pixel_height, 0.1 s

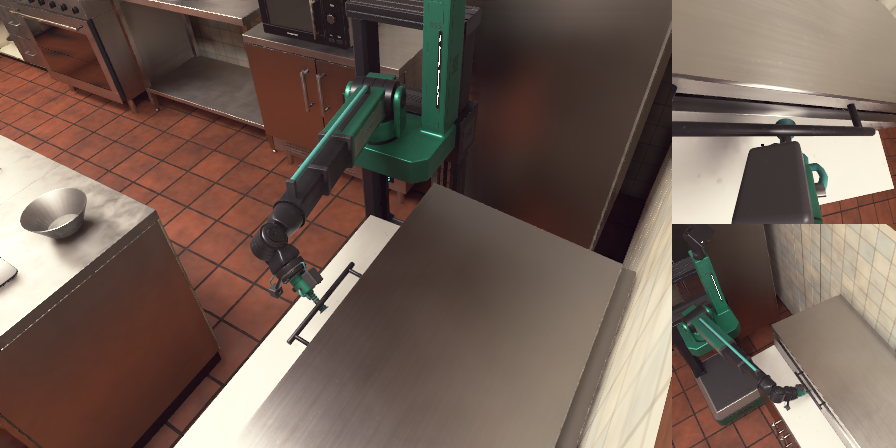R -116 903 652, 58 54 -61, -39 -47 -79, 40. Camera 1121, -7 70 71, 99 10 0

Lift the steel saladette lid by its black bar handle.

R327296275497494509500
